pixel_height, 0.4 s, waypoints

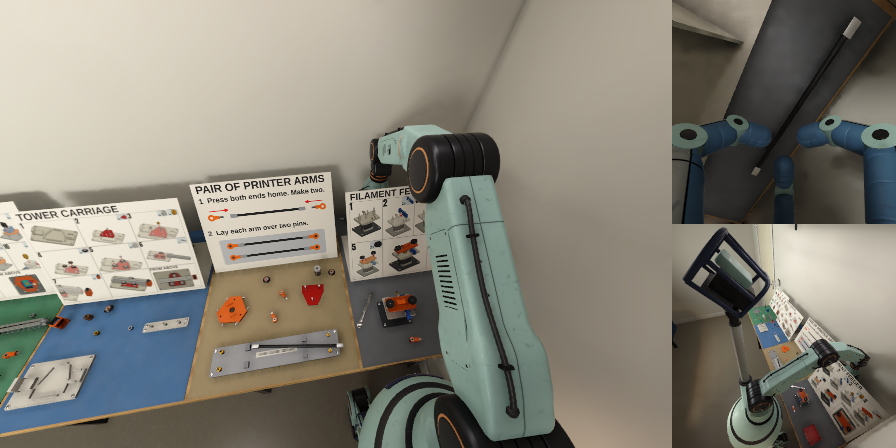R 140 622 602, -1 100 3, -13 -3 99, 25, tips 0 -21 132, 18 10 133, -18 10 133. Base. Head -8 50. Camera 696, 0 77 64, 100 0 0

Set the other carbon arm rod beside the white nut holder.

R370213029504500501501i500500500m500500501 B500500500 E501500
